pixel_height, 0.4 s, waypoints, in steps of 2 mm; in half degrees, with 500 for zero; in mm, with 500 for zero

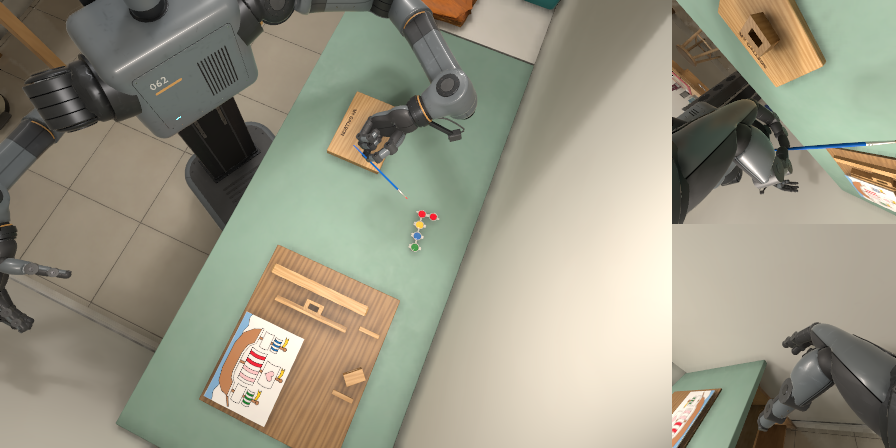R -575 743 43, 74 49 -46, -53 1 -85, 96, tips 17 -13 122, 29 106 124, 6 107 125, -18 107 121. L 75 737 344, -61 26 -75, 50 -61 -62, 0, tips 17 -38 107, 24 -50 109, 6 -44 69, -13 -41 61. Camera 1654, 1 97 26, 100 -1 0

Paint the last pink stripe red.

R042298455 L369168463516481524501t501497499i500504497m500500500r500500500
